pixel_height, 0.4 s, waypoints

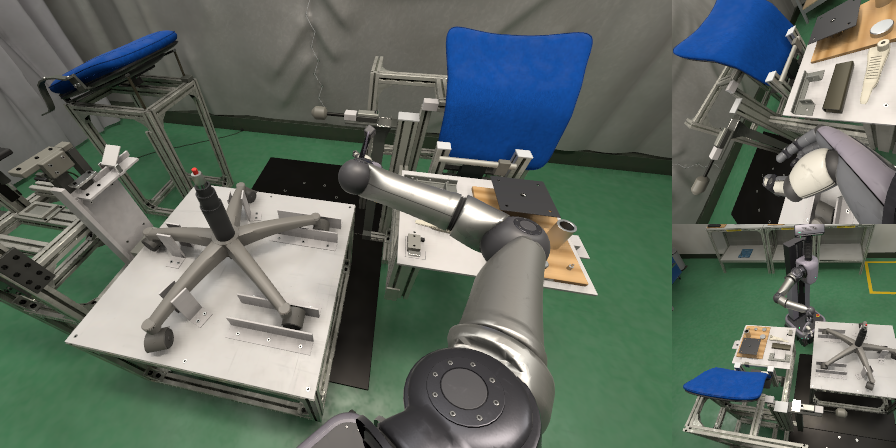R 66 416 614, -32 16 93, 78 60 16, 11, tips 12 23 105, 12 56 106, 5 36 62, -8 34 55. Base. Head -35 48. Camera 581, 0 74 67, 100 0 0

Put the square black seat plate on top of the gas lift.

R402162151510550534501t500500500i500500500m500501499r500500499 B500500500
